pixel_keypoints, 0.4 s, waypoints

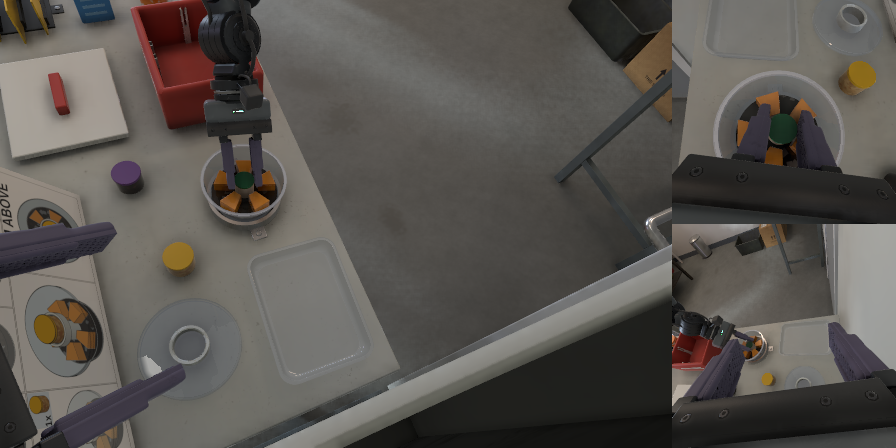R -137 56 292, 56 -18 81, 49 86 -15, 94. L -146 -72 722, 3 94 34, -96 12 -24, 31. Camera 1497, 16 -44 -88

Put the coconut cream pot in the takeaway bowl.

L400317503389435501428429505
